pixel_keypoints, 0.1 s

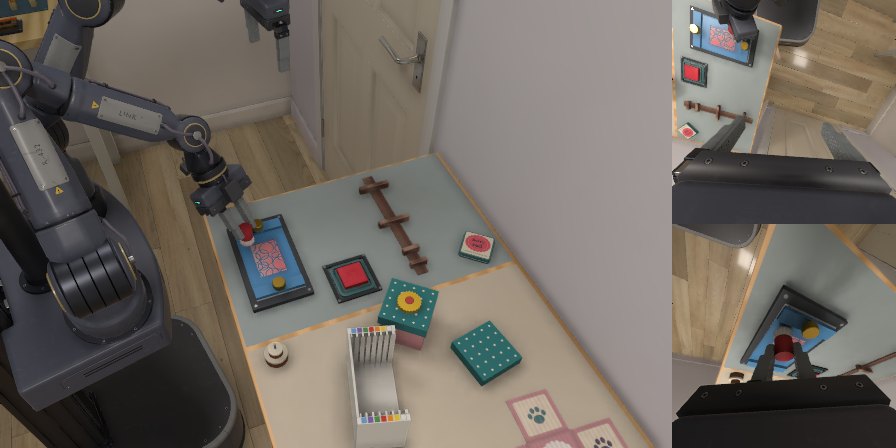R -186 9 1159, 39 78 48, 57 -62 54, 26. L -131 -338 1109, 0 66 75, -54 -64 55, 110. Base. Camera 1794, 0 -66 -76

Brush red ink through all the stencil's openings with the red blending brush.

R383422482409501489415492477 L426152499417217500448263500
